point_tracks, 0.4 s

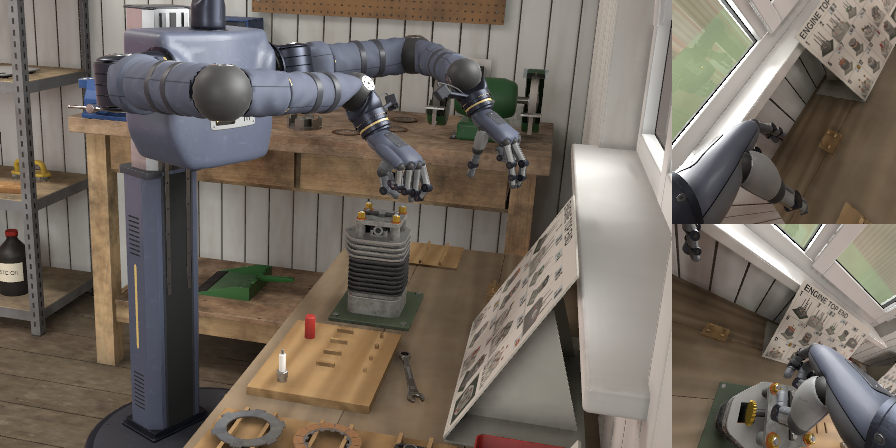R 124 -40 1567, -4 96 29, 82 20 -54, 9, tips 18 30 106, 18 65 108, 7 43 74, -10 40 66, -22 39 60. L 326 -99 1744, -5 96 29, -73 -23 64, 94, tips 15 8 124, 24 -101 125, 6 -101 125, -10 -41 66, -21 -39 60. Base. Camera 608, 4 -96 -29
0: (405.3, 138.1, 1.532)
1: (394.6, 200.1, 1.575)
2: (408.1, 203.0, 1.559)
3: (0.018, 0.030, 0.106)
4: (0.018, 0.065, 0.108)
5: (0.007, 0.043, 0.074)
6: (-0.010, 0.040, 0.066)
7: (-0.022, 0.039, 0.060)
10: (497.9, 118.0, 1.709)
11: (469.0, 170.2, 1.780)
12: (515.9, 180.9, 1.708)
13: (0.015, 0.008, 0.124)
14: (0.024, -0.101, 0.125)
15: (0.006, -0.101, 0.125)
16: (-0.010, -0.041, 0.066)
17: (-0.021, -0.039, 0.060)
base: (0.000, 0.000, 0.000)

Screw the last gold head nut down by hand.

0: (405.3, 142.3, 1.535)
1: (394.5, 204.1, 1.577)
2: (408.1, 207.0, 1.562)
3: (0.018, 0.029, 0.106)
6: (-0.010, 0.041, 0.065)
10: (498.0, 118.1, 1.709)
11: (469.0, 170.2, 1.781)
12: (515.9, 180.9, 1.708)
13: (0.015, 0.007, 0.124)
17: (-0.021, -0.039, 0.059)
